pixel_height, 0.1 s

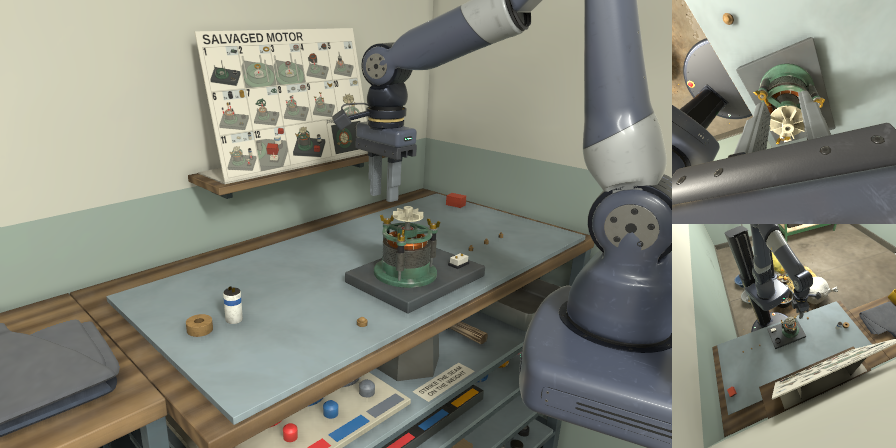R 87 300 971, 0 100 0, -60 0 80, 35. Base. Camera 514, 0 35 94, 100 0 0

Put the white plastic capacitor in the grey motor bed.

R356204194500502500503 B500500500
